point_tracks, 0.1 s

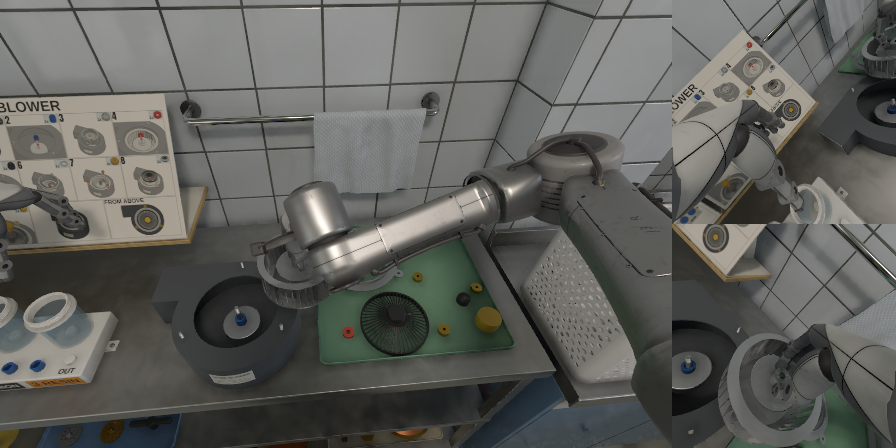R -76 69 638, 1 73 69, -33 -65 69, 19, tips 16 33 134, 26 70 135, 6 68 135, -11 47 60. L -480 37 520, 0 72 69, -26 67 -70, 104, tips 9 10 133, 25 -112 135, 6 -113 135, -11 -113 131. Base. Camera 663, 0 -73 -69
0: (291.4, 212.5, 0.555)
1: (299.9, 264.4, 0.624)
2: (295.0, 250.3, 0.651)
3: (0.016, 0.033, 0.134)
4: (0.026, 0.070, 0.135)
5: (0.006, 0.068, 0.135)
6: (-0.011, 0.047, 0.060)
10: (-12.2, 186.9, 0.438)
11: (5.9, 274.8, 0.477)
12: (74.1, 220.5, 0.564)
13: (0.009, 0.010, 0.133)
14: (0.025, -0.112, 0.135)
15: (0.006, -0.113, 0.135)
16: (-0.011, -0.113, 0.131)
base: (0.000, 0.000, 0.000)

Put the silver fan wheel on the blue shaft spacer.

0: (261.3, 219.6, 0.533)
1: (273.3, 269.4, 0.607)
2: (269.0, 260.6, 0.623)
3: (0.017, 0.051, 0.128)
4: (0.024, 0.059, 0.132)
5: (0.006, 0.059, 0.132)
10: (-12.2, 187.1, 0.437)
11: (6.0, 275.1, 0.477)
12: (74.2, 220.6, 0.564)
